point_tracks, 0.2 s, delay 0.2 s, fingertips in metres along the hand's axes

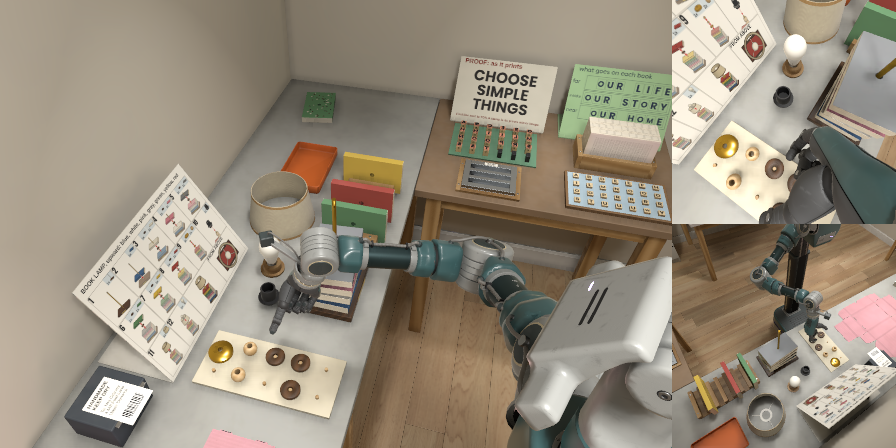R -121 199 1109, -43 88 18, 7 -17 98, 45, tips 15 3 126, 15 82 116, 6 43 75, -10 40 66, -21 39 59. Base. Camera 1054, -1 -72 -69
0: (301.4, 268.4, 1.087)
1: (274.6, 323.7, 1.078)
2: (280.1, 313.0, 1.141)
3 thumb: (0.015, 0.003, 0.126)
4 index: (0.015, 0.082, 0.116)
5 middle: (0.006, 0.043, 0.075)
6 ring: (-0.010, 0.040, 0.066)
7 little: (-0.021, 0.039, 0.059)
base: (0.000, 0.000, 0.000)

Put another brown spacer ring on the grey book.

0: (286.5, 285.2, 1.085)
1: (271.8, 339.1, 1.109)
2: (275.2, 324.5, 1.157)
3 thumb: (0.015, 0.015, 0.108)
4 index: (0.015, 0.078, 0.109)
5 middle: (0.006, 0.043, 0.074)
6 ring: (-0.010, 0.040, 0.065)
